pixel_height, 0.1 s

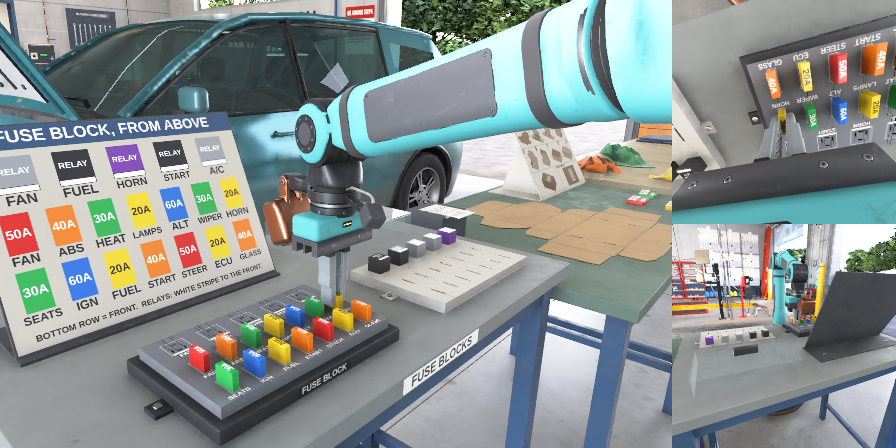R -1 301 676, 0 100 0, -68 0 -73, 8. Camera 354, 0 28 96, 100 -1 0

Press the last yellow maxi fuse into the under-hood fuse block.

R332291056500500500516
